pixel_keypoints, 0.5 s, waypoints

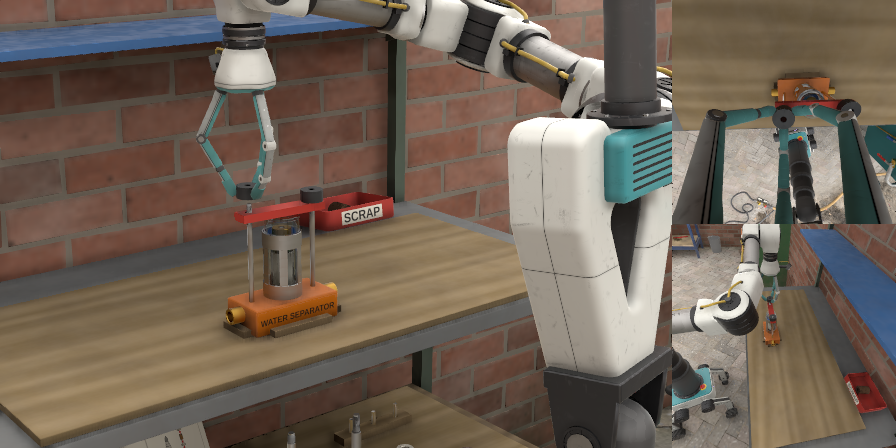R -126 -51 1609, 0 96 28, 100 -3 9, 27, tips 0 -20 198, 17 10 198, -18 10 199. Base. Camera 637, -1 -96 -29

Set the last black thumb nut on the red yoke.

R411329501401452502424451501t500514496i483489493m520488492 B500500500
